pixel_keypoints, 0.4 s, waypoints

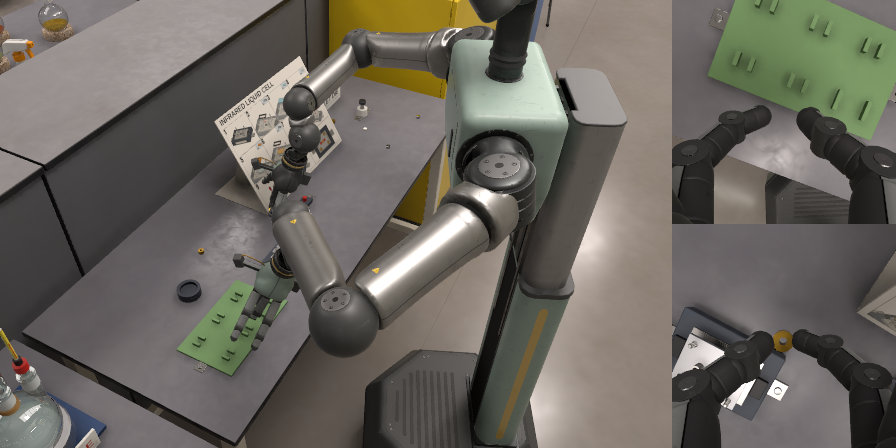R -164 -44 1589, -39 70 60, -9 -68 73, 12, tips 0 -16 145, 23 95 136, 0 13 147, -23 91 138. L -171 174 1311, -45 60 66, 17 -67 73, 17, tips 0 18 145, 23 -102 129, 0 -17 146, -23 -102 129. Base. Camera 1146, 0 -74 -67

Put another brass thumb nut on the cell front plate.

R454454469437513469435505463t500503499i500501500m500494498r500500500 L442574500422609502418631498t500500500i500501501m500500500r500500500 B500500500
